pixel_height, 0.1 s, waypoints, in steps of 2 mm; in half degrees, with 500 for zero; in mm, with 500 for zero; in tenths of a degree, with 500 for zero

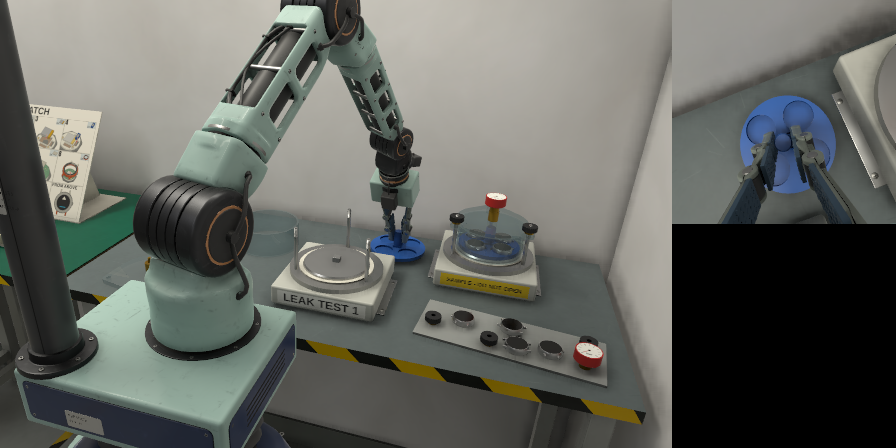R 164 534 1129, 16 91 37, 92 0 -40, 20. Base. Camera 1437, 1 41 91, 100 -3 0

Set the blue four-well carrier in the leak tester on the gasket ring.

R399224462500500500490 B500500500
